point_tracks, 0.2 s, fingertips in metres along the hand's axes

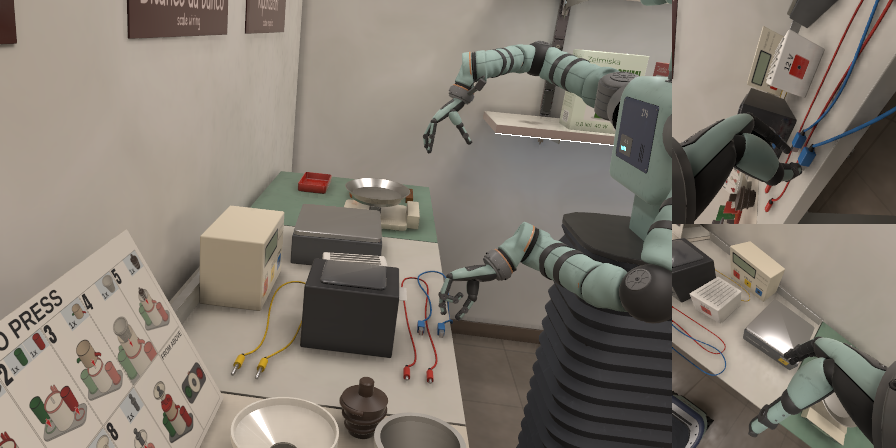R 284 -199 1540, 20 98 8, -97 18 17, 81, tips 13 -10 103, 18 89 104, 3 90 105. L 230 175 1218, -33 94 -5, 94 33 -3, 9, tips 13 -24 105, 13 -54 105, 5 -37 63. Base. Camera 574, 8 -95 -31
0: (439.0, 96.6, 1.531)
1: (467.9, 139.8, 1.532)
2: (428.0, 148.0, 1.548)
3 thumb: (0.013, -0.010, 0.103)
4 index: (0.018, 0.089, 0.104)
5 middle: (0.003, 0.090, 0.105)
10: (470.2, 254.1, 1.224)
11: (457.5, 313.4, 1.218)
12: (443.8, 308.6, 1.219)
13 thumb: (0.013, -0.024, 0.105)
14 index: (0.013, -0.054, 0.105)
15 middle: (0.005, -0.037, 0.063)
base: (0.000, 0.000, 0.000)

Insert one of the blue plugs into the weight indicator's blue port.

0: (438.9, 96.6, 1.531)
1: (467.9, 139.8, 1.531)
2: (427.9, 148.0, 1.548)
10: (468.9, 261.7, 1.227)
11: (456.4, 321.0, 1.220)
12: (442.6, 316.1, 1.221)
13 thumb: (0.012, -0.024, 0.105)
14 index: (0.012, -0.055, 0.105)
